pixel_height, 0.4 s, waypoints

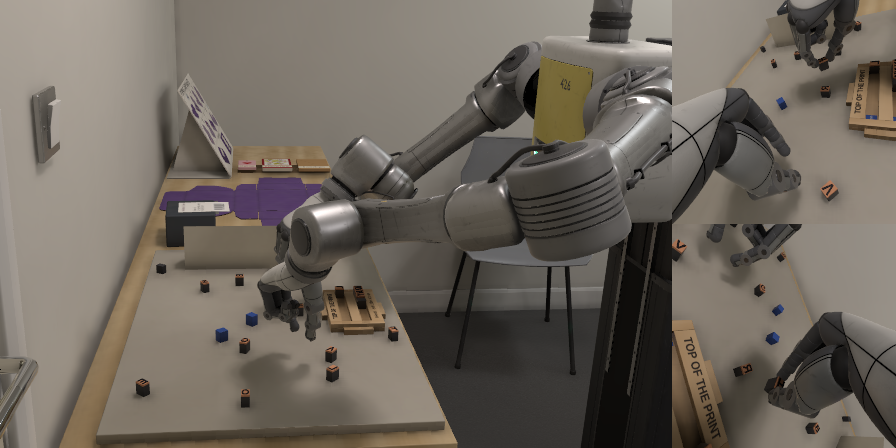R -57 496 1250, -20 95 22, -76 -1 -66, 3, tips 16 38 135, 17 66 136, 7 48 74, -11 44 65. L -39 506 1058, 17 97 17, 71 0 -70, 10, tips 15 -32 135, 16 -68 136, 7 -47 80, -10 -44 71. Base. Camera 577, 1 31 95, 100 -3 0

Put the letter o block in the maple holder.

R338279081501543499497t501506498i501494498m500500501r500500500 L274343072492539511499t500500500i500500500m500500500r500500500 B500500500
